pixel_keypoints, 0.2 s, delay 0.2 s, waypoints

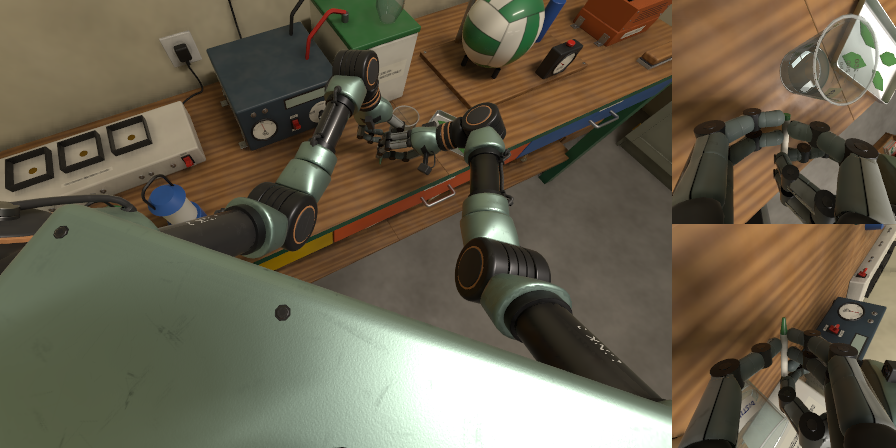R 124 -182 737, -74 6 67, -66 -27 -70, 4, tips 0 -11 146, 12 11 147, -12 10 146. L 124 -227 759, 37 28 89, 92 4 -39, 2, tips 0 12 129, 12 -7 131, -12 -8 131. Camera 660, 0 -42 -91

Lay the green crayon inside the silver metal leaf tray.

R592375500548395496545390504t500505498i500496499m500497499 L534327500553370495539371504t500507500i500491500m500491500
